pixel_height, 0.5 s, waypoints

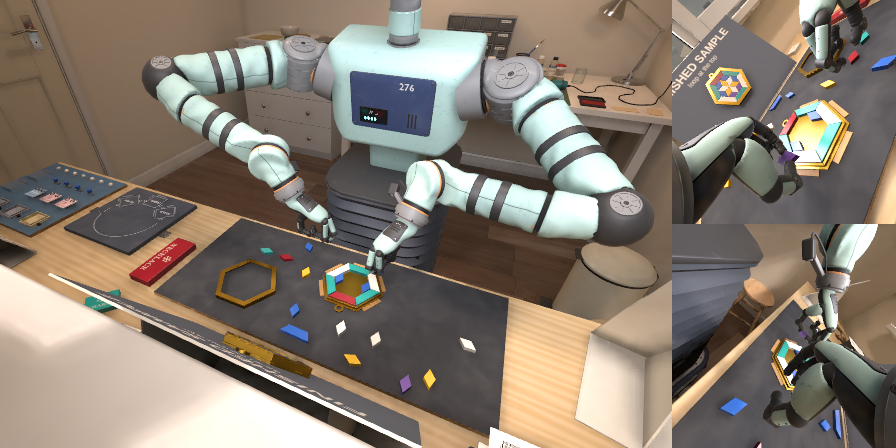R -39 481 602, -1 100 0, 87 1 -49, 15, tips 14 20 90, 14 58 92, 5 37 62. L 97 494 521, -3 100 -1, 71 3 70, 6, tips 16 -26 90, 16 -51 91, 5 -38 52. Base. Camera 543, 1 59 81, 100 -1 0

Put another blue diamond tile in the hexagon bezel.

R307233055499478496501t500500501i500501500m500500500 L364264054498459500494t500494498i501505497m500500500 B500500500
